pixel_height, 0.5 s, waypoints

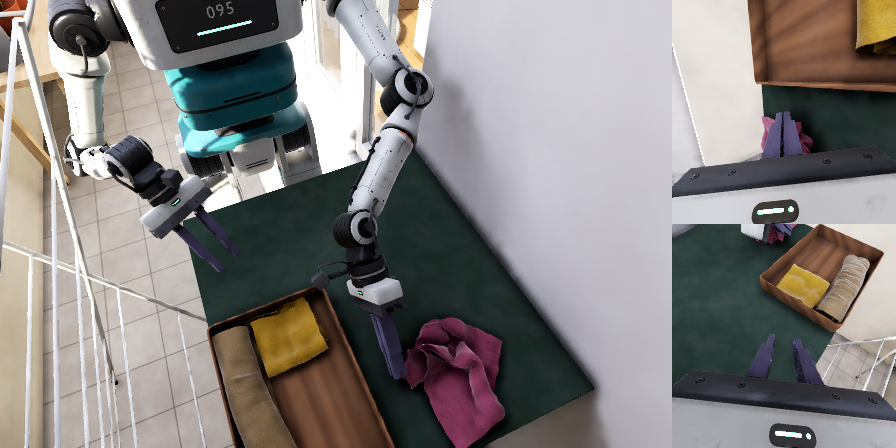R -247 715 421, 52 77 -36, -61 5 -79, 33. L 85 740 205, 27 62 -74, -36 77 52, 2. Base. Camera 784, -3 82 57, 100 3 0

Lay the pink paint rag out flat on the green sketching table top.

L403343160481456549498 B500500500
